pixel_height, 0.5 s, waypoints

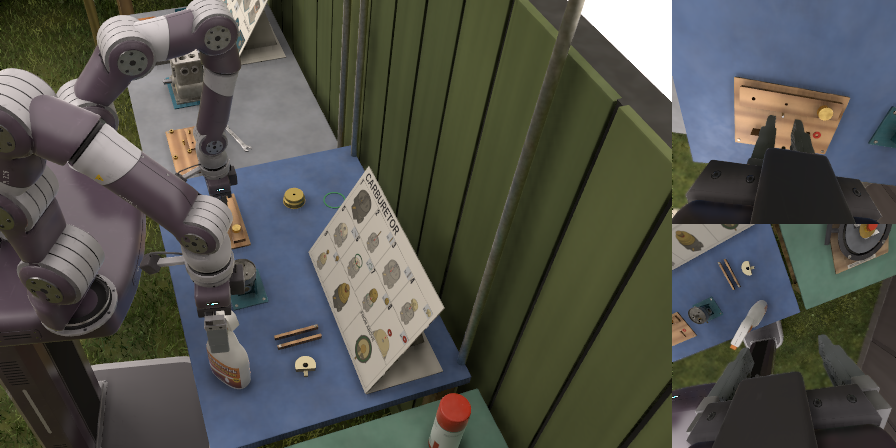R -157 933 627, 0 100 0, 13 0 -99, 94. L -241 1241 1155, 1 100 0, 31 -1 -95, 24. Base. Camera 1292, 2 75 67, 100 -3 0

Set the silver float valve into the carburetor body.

R218317359 L220210035501500500500 B500500500
